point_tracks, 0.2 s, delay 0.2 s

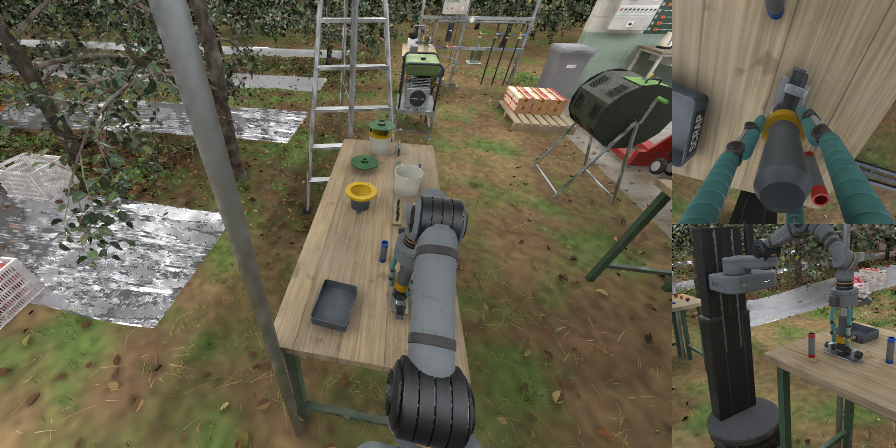R 224 201 957, -1 75 66, 62 -51 59, 57. Base. Camera 848, 0 -76 -65
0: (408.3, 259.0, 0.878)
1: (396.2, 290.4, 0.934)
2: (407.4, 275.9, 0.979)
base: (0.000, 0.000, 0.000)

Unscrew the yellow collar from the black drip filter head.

0: (408.9, 259.8, 0.873)
1: (407.2, 291.8, 0.929)
2: (398.0, 276.0, 0.977)
